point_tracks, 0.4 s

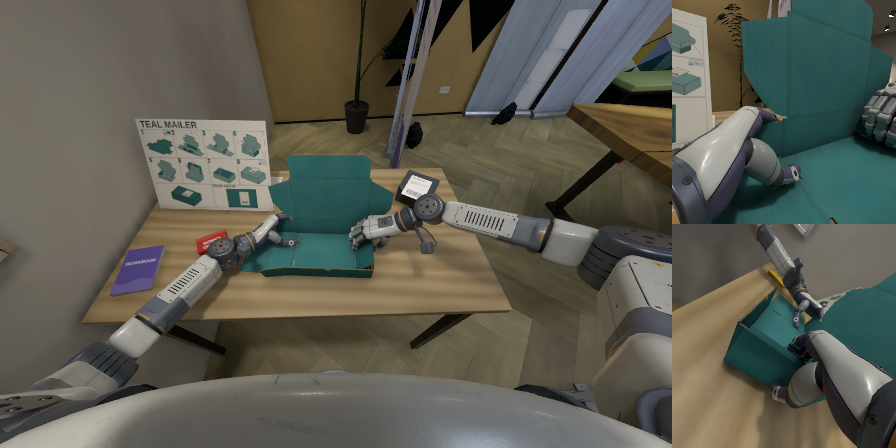R 91 74 684, -23 59 77, -97 -17 -16, 41, tips 15 23 124, 21 79 125, 4 80 125, -12 84 122, -27 80 109. L -129 23 735, 81 21 54, -14 98 -17, 46, tips 17 -16 123, 22 -77 125, 4 -77 125, -13 -78 121, -28 -80 109. Base. Head 0 52. Camera 1400, 0 -62 -79
0: (380.0, 224.0, 0.591)
1: (374.2, 248.6, 0.689)
2: (355.2, 245.5, 0.679)
3: (0.015, 0.023, 0.124)
4: (0.021, 0.079, 0.125)
5: (0.004, 0.080, 0.125)
6: (-0.012, 0.084, 0.122)
7: (-0.027, 0.080, 0.109)
10: (259.1, 222.3, 0.670)
11: (293.8, 240.1, 0.729)
12: (297.3, 220.3, 0.741)
13: (0.017, -0.016, 0.123)
14: (0.022, -0.077, 0.125)
15: (0.004, -0.077, 0.125)
16: (-0.013, -0.078, 0.121)
17: (-0.028, -0.080, 0.109)
base: (0.000, 0.000, 0.000)
head: (0.001, 0.907)

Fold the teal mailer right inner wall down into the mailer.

0: (379.1, 223.4, 0.591)
1: (371.7, 248.1, 0.687)
2: (356.0, 245.5, 0.679)
3: (0.016, 0.025, 0.124)
4: (0.021, 0.079, 0.124)
5: (0.004, 0.082, 0.125)
7: (-0.027, 0.078, 0.109)
10: (259.8, 224.1, 0.675)
11: (294.0, 242.7, 0.735)
12: (297.8, 220.4, 0.747)
13: (0.004, -0.007, 0.123)
14: (0.021, -0.078, 0.125)
16: (-0.012, -0.078, 0.122)
17: (-0.027, -0.080, 0.109)
